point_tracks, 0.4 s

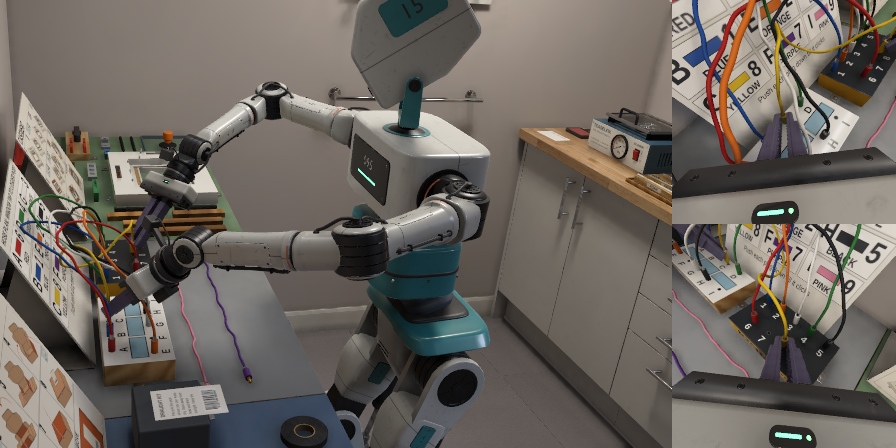R -454 41 1751, -47 84 -28, -82 -30 48, 10. L -427 161 1471, -71 47 53, 43 -31 85, 10. Base. Camera 840, 10 -92 -39
0: (163.1, 197.1, 1.785)
1: (139.9, 242.9, 1.744)
2: (130.6, 238.8, 1.758)
10: (147.9, 280.4, 1.408)
11: (116.7, 304.2, 1.483)
12: (106.3, 310.5, 1.458)
base: (0.000, 0.000, 0.000)

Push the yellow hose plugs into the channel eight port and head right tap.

0: (162.9, 203.5, 1.790)
1: (139.0, 249.3, 1.755)
2: (132.9, 246.6, 1.765)
10: (147.7, 287.9, 1.414)
11: (116.4, 314.1, 1.486)
12: (109.4, 318.4, 1.469)
